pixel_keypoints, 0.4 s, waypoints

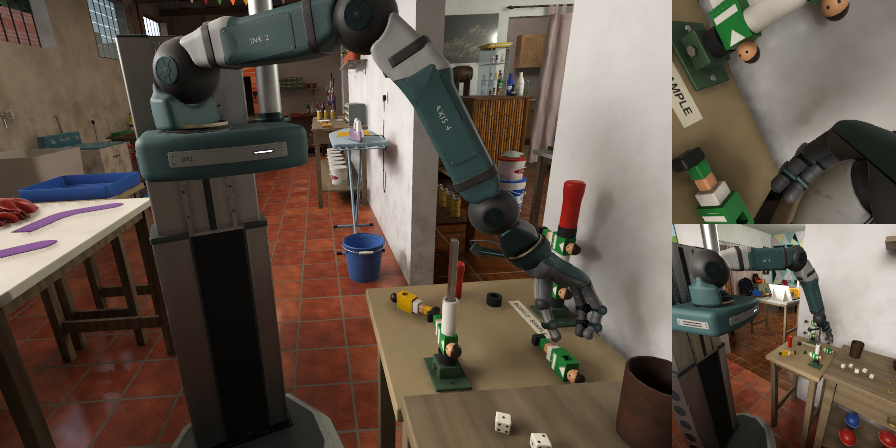R 382 175 622, 10 99 -6, 99 -10 12, 32, tips 15 23 124, 21 69 125, 4 71 125. Base. Camera 467, -4 -94 -33

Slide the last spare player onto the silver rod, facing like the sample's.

R713558518712670507742662512t500499500i500501501m500500500 B500500500
